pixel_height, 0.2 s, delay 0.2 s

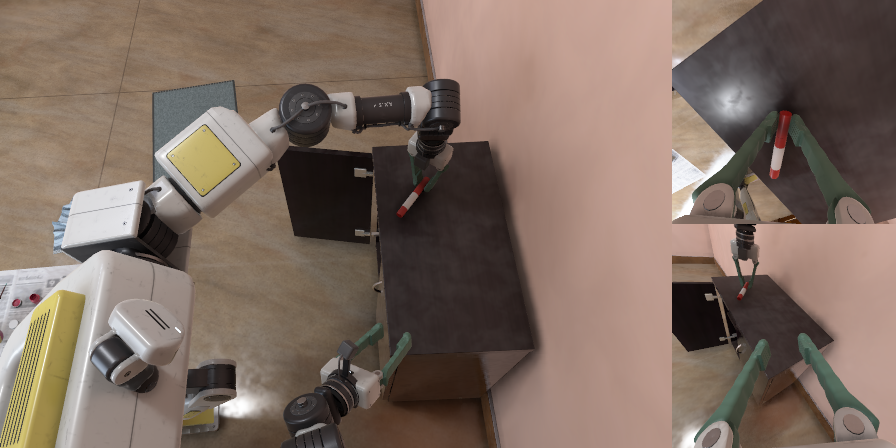R 71 982 289, 57 45 69, 82 -37 -44, 45. L 189 1138 748, 1 100 0, 80 -1 -60, 16. Camera 1391, -3 88 48, 100 4 0

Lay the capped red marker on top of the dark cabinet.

R390337410500500500500 L422184237501500501533
